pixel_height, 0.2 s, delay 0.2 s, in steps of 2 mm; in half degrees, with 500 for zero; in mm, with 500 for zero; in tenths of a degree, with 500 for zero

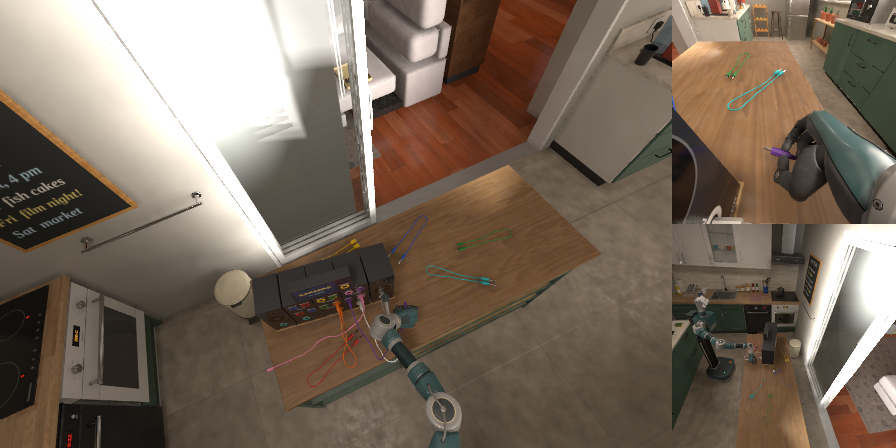R 109 1304 380, 3 83 56, 100 0 -4, 1, tips 17 35 106, 18 56 109, 6 45 62, -10 43 56, -22 42 51. Base. Camera 2213, -12 84 53, 99 14 0

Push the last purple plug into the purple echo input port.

R390305495500486500499t502513493i503487491m500500500r500499500l500500500 B500500500
